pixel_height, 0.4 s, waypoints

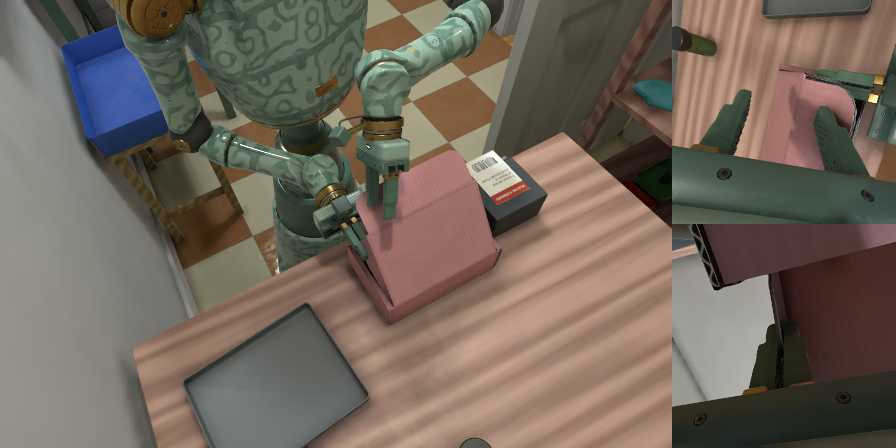R -12 791 420, 47 10 -88, 88 -1 47, 3. L 19 662 442, -5 81 -58, -39 52 76, 57. Base. Camera 930, -8 85 52, 100 9 0

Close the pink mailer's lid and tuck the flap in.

R365252139502500500501 L380219219500500500501 B500500500
